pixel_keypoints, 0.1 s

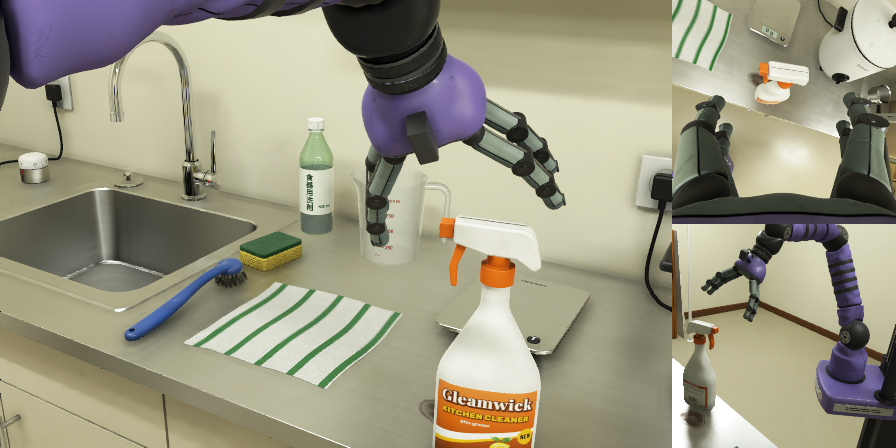R 106 -21 634, 37 60 71, 93 -21 -31, 126, tips 19 -74 146, 18 74 147, -18 74 147, -18 -74 146. Camera 521, 0 -93 -36

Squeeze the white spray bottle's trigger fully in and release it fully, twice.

done
